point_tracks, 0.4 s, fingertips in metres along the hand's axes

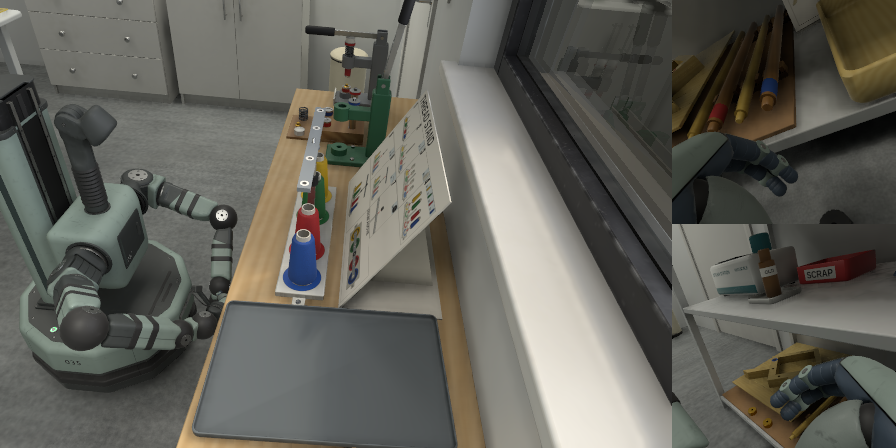R -312 198 1400, -36 -17 92, 93 -19 32, 41, tips 12 12 105, 20 66 105, 5 66 105, -9 34 56. L -284 395 1671, 4 91 42, -92 20 -34, 42, tips 13 -12 104, 20 -66 105, 5 -67 105, -8 -34 56. Base. Camera 1430, 7 -78 -62
0: (235.9, 303.4, 1.290)
1: (218.7, 292.7, 1.390)
2: (239.5, 287.8, 1.410)
3 thumb: (0.012, 0.012, 0.105)
4 index: (0.020, 0.066, 0.105)
5 middle: (0.005, 0.066, 0.105)
6 ring: (-0.009, 0.034, 0.056)
10: (250.6, 306.9, 1.620)
11: (245.9, 337.7, 1.660)
12: (263.0, 332.9, 1.681)
13 thumb: (0.013, -0.012, 0.104)
14 index: (0.020, -0.066, 0.105)
15 middle: (0.005, -0.067, 0.105)
16 ring: (-0.008, -0.034, 0.056)
base: (0.000, 0.000, 0.000)

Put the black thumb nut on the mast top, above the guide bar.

0: (236.1, 303.1, 1.290)
1: (219.0, 292.5, 1.391)
2: (239.7, 287.6, 1.411)
4 index: (0.019, 0.065, 0.105)
10: (250.4, 310.5, 1.626)
11: (245.7, 341.2, 1.666)
12: (262.8, 336.3, 1.687)
